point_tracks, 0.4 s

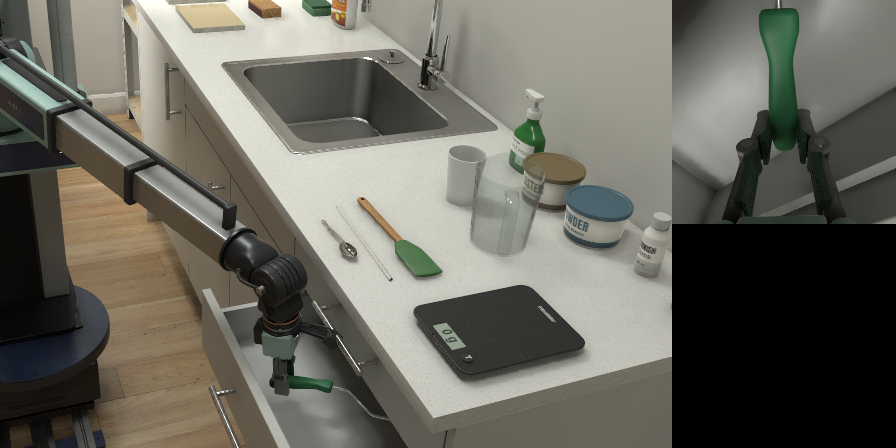R -92 281 1569, 1 83 55, -24 54 -81, 21. Camera 1108, 7 -85 -51
0: (281.0, 328.6, 1.503)
1: (286.8, 372.1, 1.586)
2: (280.2, 387.9, 1.553)

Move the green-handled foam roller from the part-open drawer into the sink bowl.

0: (281.8, 325.6, 1.501)
1: (287.6, 374.1, 1.574)
2: (281.1, 380.7, 1.560)
